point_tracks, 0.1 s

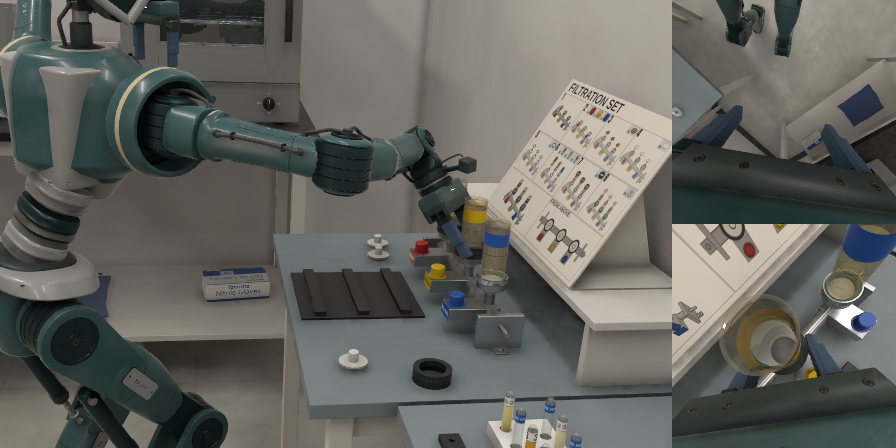R 245 41 1492, 50 87 0, -47 27 -84, 58. L -388 -358 1771, -5 94 33, -72 -27 64, 110. Base. Camera 1391, 5 -94 -33
0: (437.1, 188.0, 1.493)
1: (477.1, 239.2, 1.525)
2: (462.7, 251.8, 1.460)
10: (153.6, -0.8, 1.731)
11: (137.7, 52.6, 1.813)
12: (172.8, 60.9, 1.729)
base: (0.000, 0.000, 0.000)

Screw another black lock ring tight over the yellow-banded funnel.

0: (438.7, 186.4, 1.499)
1: (478.4, 239.3, 1.522)
2: (460.9, 250.2, 1.464)
10: (153.4, -0.8, 1.731)
11: (137.5, 52.7, 1.813)
12: (172.6, 60.9, 1.729)
